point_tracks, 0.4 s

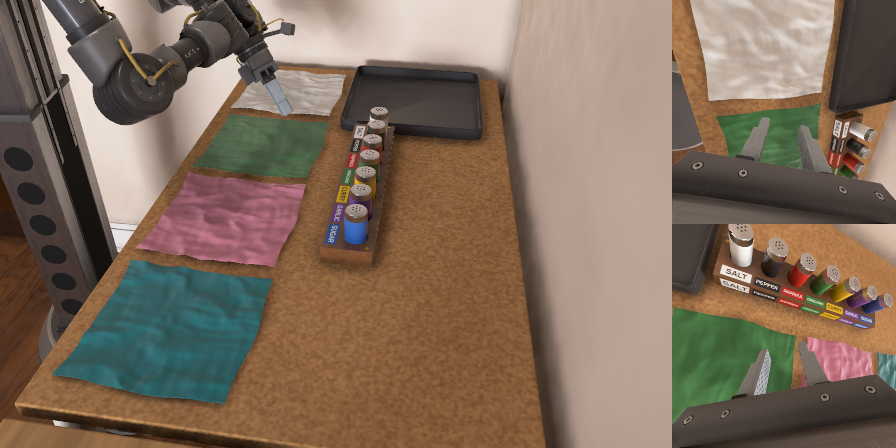R -105 -237 1225, 48 84 25, 19 18 -96, 39. L -177 -363 1393, 41 77 49, 84 -10 -54, 40. Base. Camera 677, 0 -80 -61
0: (253.9, 54.4, 1.194)
1: (282.5, 107.8, 1.253)
2: (285.6, 107.6, 1.196)
10: (234.0, 19.4, 1.334)
11: (269.2, 64.5, 1.377)
12: (249.4, 70.6, 1.409)
base: (0.000, 0.000, 0.000)

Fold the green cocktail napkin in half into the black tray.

0: (242.8, 59.6, 1.178)
1: (269.8, 113.6, 1.242)
2: (280.5, 110.7, 1.190)
10: (238.3, 22.5, 1.328)
11: (274.5, 66.8, 1.371)
12: (254.0, 74.0, 1.401)
